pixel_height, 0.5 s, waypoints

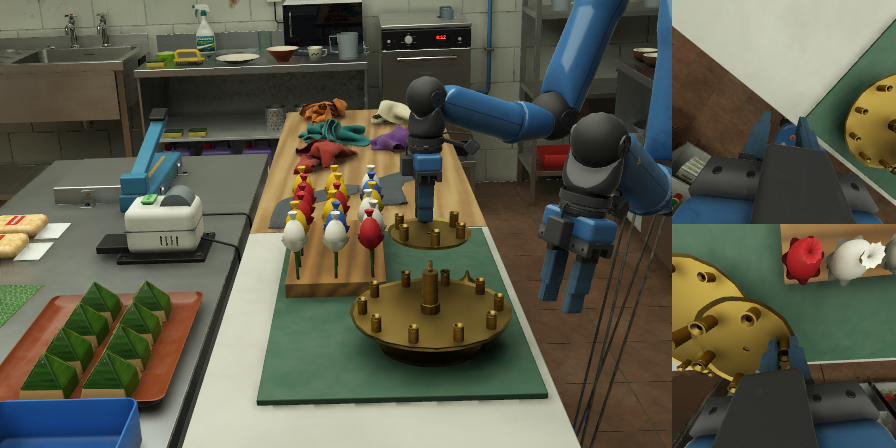R 147 555 1595, -3 100 -4, -8 3 100, 17. L 292 521 1118, -21 97 -12, -48 0 88, 38. Base. Camera 738, -1 34 94, 100 4 0

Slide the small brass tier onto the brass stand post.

R412218213499461497483 L560297217 B500500500
